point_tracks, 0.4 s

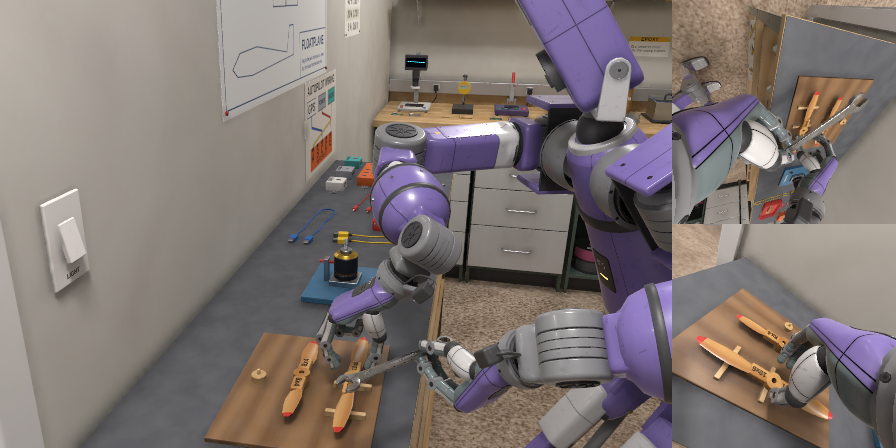R 25 210 948, -1 94 35, -98 -8 17, 37, tips 15 21 124, 23 73 125, 6 73 125, -10 40 66. L 119 167 800, -53 -30 79, 1 -94 -35, 0, tips 16 -40 124, 24 -54 125, 6 -53 124, -10 -38 58. Base. Camera 583, 1 -94 -35
0: (353.2, 289.2, 0.906)
1: (370.0, 361.8, 0.943)
2: (333.3, 357.5, 0.953)
3: (0.015, 0.021, 0.124)
4: (0.023, 0.073, 0.125)
5: (0.006, 0.073, 0.125)
6: (-0.010, 0.040, 0.066)
10: (495.3, 400.4, 0.705)
11: (427.3, 345.0, 0.797)
12: (426.3, 358.3, 0.803)
13: (0.016, -0.040, 0.124)
14: (0.024, -0.054, 0.125)
15: (0.006, -0.053, 0.124)
16: (-0.010, -0.038, 0.058)
base: (0.000, 0.000, 0.000)

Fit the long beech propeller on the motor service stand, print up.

0: (352.0, 295.0, 0.911)
1: (369.2, 367.3, 0.946)
2: (332.7, 363.4, 0.956)
6: (-0.010, 0.040, 0.065)
10: (495.4, 400.3, 0.705)
11: (427.3, 344.8, 0.796)
12: (426.3, 358.1, 0.803)
13: (0.018, -0.064, 0.113)
14: (0.021, -0.042, 0.120)
15: (0.005, -0.042, 0.118)
